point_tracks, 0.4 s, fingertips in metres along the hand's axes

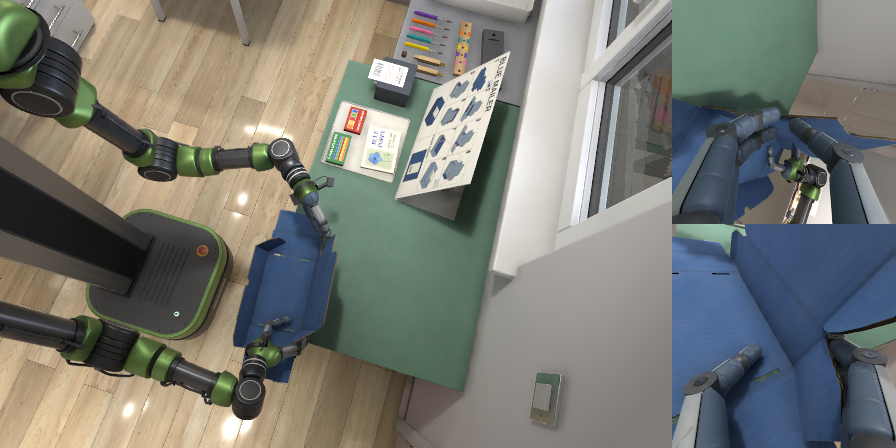R -110 285 1172, 66 -40 64, 75 46 -48, 49, tips 0 -33 146, 12 33 146, -12 32 147. L -30 21 1149, 41 87 27, 27 17 -95, 10, tips 0 14 146, 12 -13 146, -12 -13 147. Base. Camera 1995, 3 -29 -96
0: (261.4, 352.7, 1.095)
1: (286.2, 319.5, 1.188)
2: (303.8, 334.0, 1.155)
3 thumb: (0.000, -0.033, 0.146)
4 index: (0.012, 0.033, 0.146)
5 middle: (-0.012, 0.032, 0.147)
10: (304.7, 191.2, 1.117)
11: (325.2, 231.9, 1.135)
12: (322.5, 229.9, 1.164)
13 thumb: (0.000, 0.014, 0.146)
14 index: (0.012, -0.013, 0.146)
15 middle: (-0.012, -0.013, 0.147)
base: (0.000, 0.000, 0.000)

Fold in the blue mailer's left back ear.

0: (261.1, 350.6, 1.112)
1: (283.2, 316.9, 1.213)
2: (305.9, 335.4, 1.168)
3 thumb: (0.000, -0.059, 0.146)
4 index: (0.012, 0.028, 0.146)
5 middle: (-0.012, 0.031, 0.147)
10: (320.1, 188.9, 1.154)
11: (339.7, 228.4, 1.172)
12: (336.7, 226.5, 1.200)
14 index: (0.012, -0.013, 0.147)
15 middle: (-0.012, -0.014, 0.147)
